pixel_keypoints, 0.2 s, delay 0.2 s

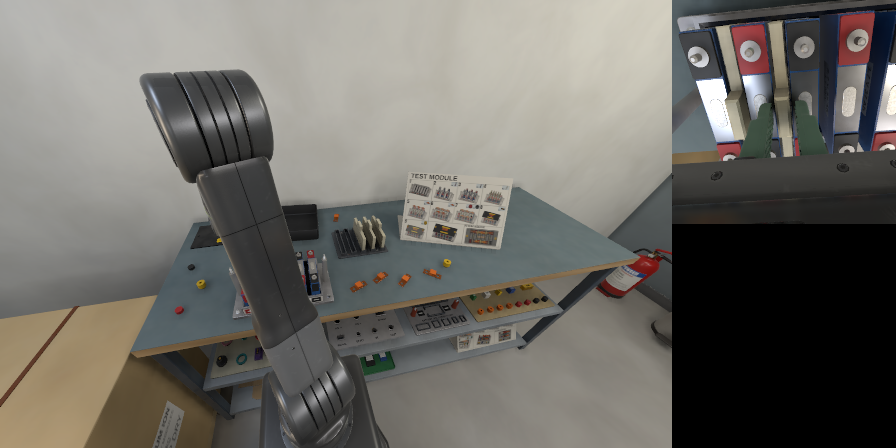R -224 145 729, 0 79 62, 98 -12 15, 20. Base. Head -11 38. Camera 684, 0 -79 -62

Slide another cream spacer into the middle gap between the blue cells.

R426507477426552479440549480 B500500500
